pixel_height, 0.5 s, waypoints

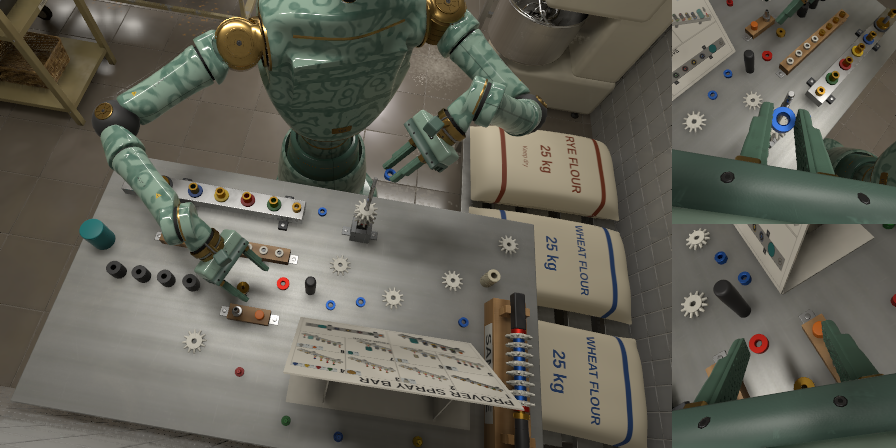R -127 910 265, 61 71 -34, -48 0 -88, 70. L 163 722 448, -65 70 -29, -40 0 92, 21. Base. Camera 1029, 6 91 41, 100 -6 0

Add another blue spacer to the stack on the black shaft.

R188332070499548501500 L380169321500500500479 B500500500
